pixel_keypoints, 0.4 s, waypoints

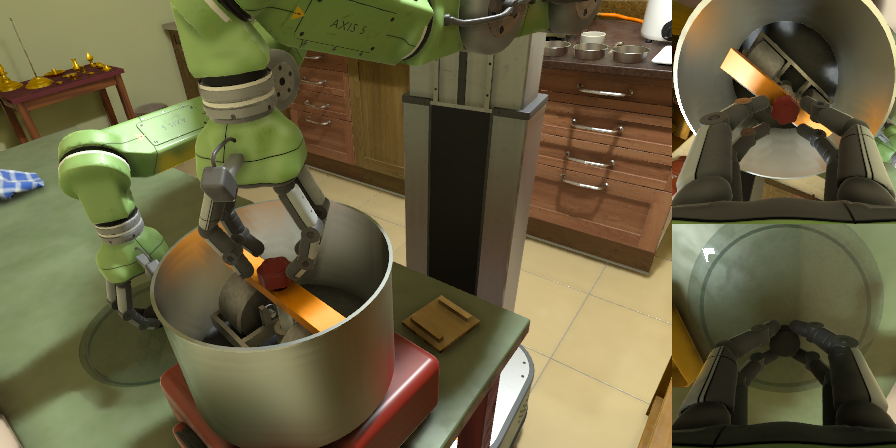R -281 136 723, 10 83 55, -69 45 -56, 9, tips 19 -11 146, 18 14 146, -18 15 146, -18 -14 146. L -62 31 462, 10 84 54, -98 0 18, 33, tips 19 24 147, 18 -24 147, -18 -24 147, -18 24 147. Base. Camera 535, -10 -83 -54

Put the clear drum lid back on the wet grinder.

R270447415307548420294559426t499510495i500486495m500485494r500513494 L454319346445517371506518367t500500500i500500500m500500500r500500500 B500500500
